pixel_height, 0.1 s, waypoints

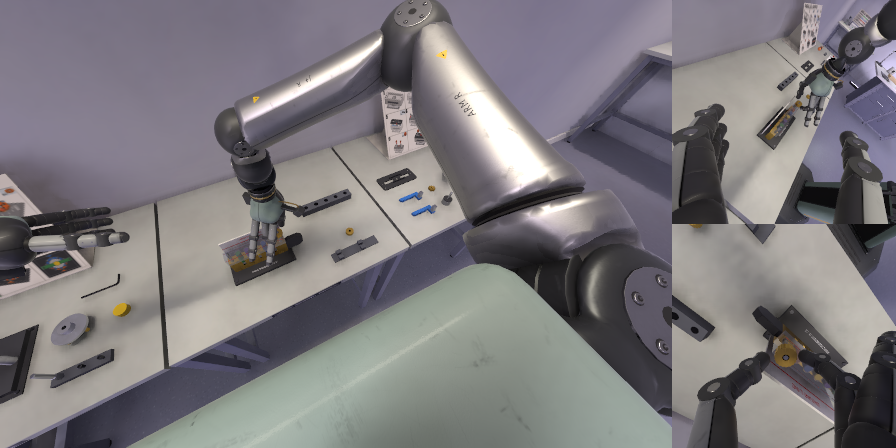R -163 524 350, 0 100 0, -25 0 -97, 32, tips 0 -25 145, 23 101 130, 0 24 147, -23 103 129. L -419 345 230, 63 52 58, 78 -39 -49, 126, tips 0 76 145, 23 -74 147, 0 -74 147, -23 -74 147. Base. Camera 653, 0 82 58, 100 0 0

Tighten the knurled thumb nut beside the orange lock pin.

R275229129500494500499t500501499i500502498m500500500r500500500 L107229308500501500500 B500500500
